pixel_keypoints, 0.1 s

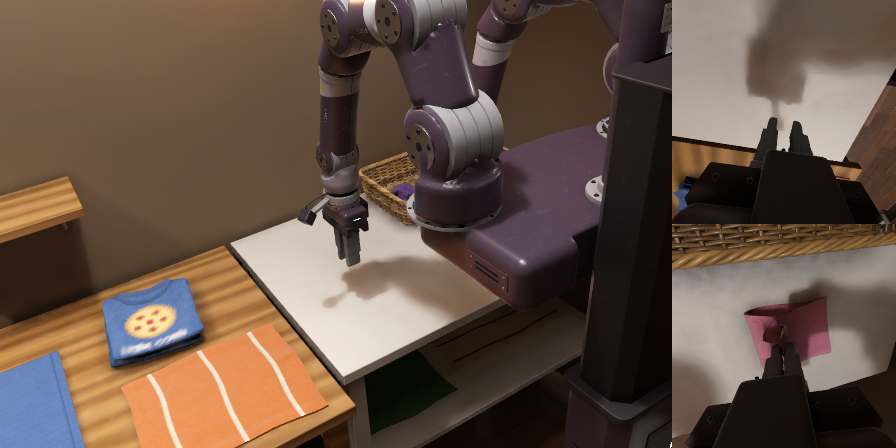R 348 -51 1415, 28 75 60, 80 -53 29, 7. L 26 63 1254, 10 85 52, 50 41 -76, 21. Base. Camera 806, -10 -85 -52

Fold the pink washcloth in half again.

R648400504653466506659458504 L506468500 B500500500
